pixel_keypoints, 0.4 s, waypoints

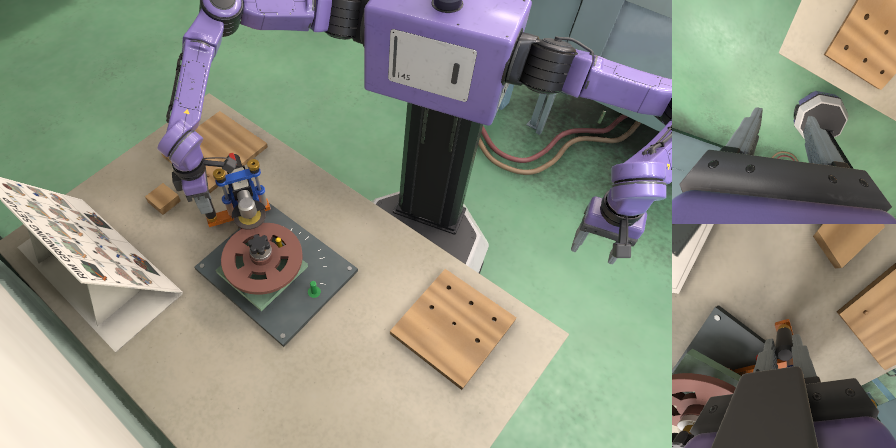R -312 -50 1321, 5 56 83, -22 -80 56, 25. L 507 49 1086, 4 57 82, -91 -33 27, 59. Base. Camera 1965, -4 -57 -82

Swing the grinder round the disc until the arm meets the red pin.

R355421498369484495366455501 L779484500735527500777547500 B500500500
